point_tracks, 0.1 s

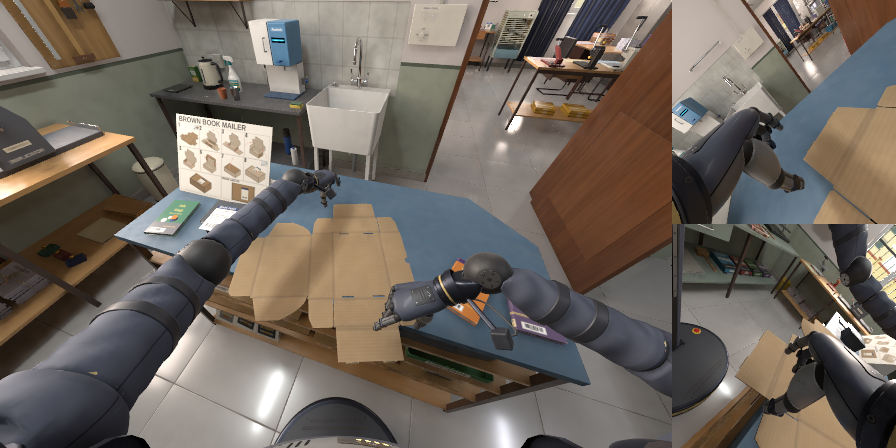R 139 230 506, -14 70 70, -99 -3 -16, 57, tips 15 -3 124, 15 96 125, 6 44 75, -10 40 66, -22 39 59. L -15 -111 821, 18 44 88, -49 82 -31, 57, tips 15 2 124, 15 -96 125, 6 -44 74, -10 -40 66, -21 -39 60. Base. Head 0 46. Camera 590, 0 -70 -72
0: (417.5, 300.5, 0.422)
1: (412.3, 324.1, 0.512)
2: (380.1, 325.5, 0.499)
3: (0.015, -0.003, 0.124)
4: (0.015, 0.096, 0.125)
5: (0.006, 0.044, 0.075)
6: (-0.010, 0.040, 0.066)
7: (-0.022, 0.039, 0.059)
10: (323.6, 171.9, 0.716)
11: (325.7, 201.0, 0.809)
12: (336.0, 184.7, 0.833)
13: (0.015, 0.002, 0.124)
14: (0.015, -0.096, 0.125)
15: (0.006, -0.044, 0.074)
16: (-0.010, -0.040, 0.066)
17: (-0.021, -0.039, 0.060)
base: (0.000, 0.000, 0.000)
head: (-0.001, 0.800)

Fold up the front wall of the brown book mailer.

0: (415.9, 303.4, 0.433)
1: (411.1, 326.0, 0.524)
2: (379.4, 327.4, 0.511)
4: (0.015, 0.096, 0.126)
7: (-0.021, 0.039, 0.059)
10: (323.9, 175.7, 0.727)
11: (326.0, 204.0, 0.821)
12: (336.0, 187.8, 0.845)
14: (0.016, -0.096, 0.126)
